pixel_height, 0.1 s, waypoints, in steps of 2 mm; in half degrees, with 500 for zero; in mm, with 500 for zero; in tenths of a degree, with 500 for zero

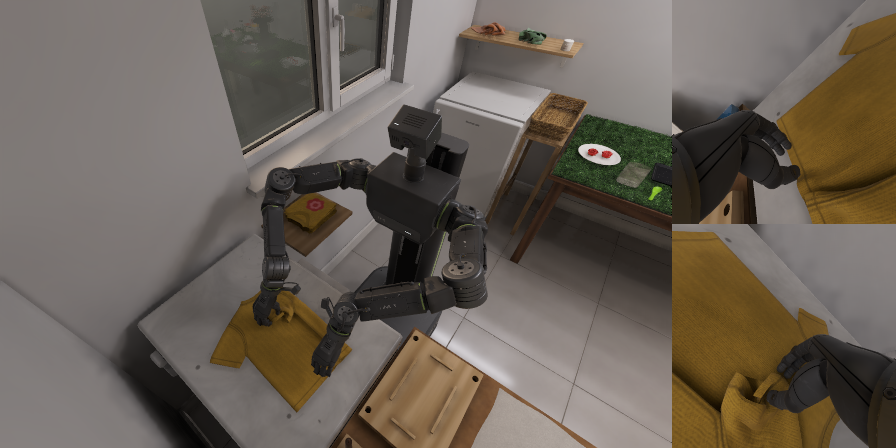R -233 973 517, 11 99 13, -62 17 -77, 26, tips 13 20 105, 18 59 105, 3 59 105, -11 59 102, -23 61 92. L -60 937 359, 0 100 0, 63 0 78, 22, tips 13 -22 104, 18 -57 105, 4 -57 105, -11 -57 102, -23 -59 91. Base. Camera 1843, -2 72 69, 100 3 0

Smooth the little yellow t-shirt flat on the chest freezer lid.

R272316435500500500492t501509498i500496499m500498500r500494500l500494500 L323360453501500499501t500500500i500500500m500500500r500500500l499501501 B501500500
